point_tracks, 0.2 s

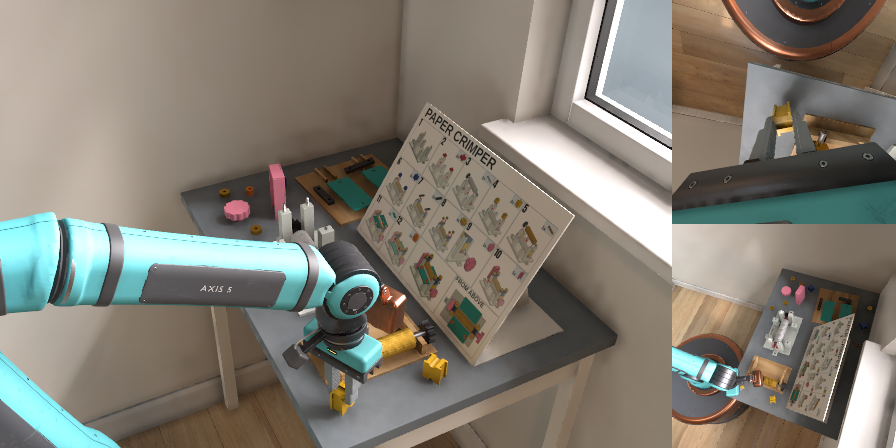R 10 254 1090, 1 80 60, -79 -36 49, 23. Camera 903, 0 -80 -60
0: (341.3, 333.8, 1.018)
1: (352.7, 396.0, 1.080)
2: (330.4, 382.7, 1.101)

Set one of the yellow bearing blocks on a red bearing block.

0: (339.3, 294.7, 1.009)
1: (344.5, 356.6, 1.076)
2: (334.6, 350.1, 1.086)
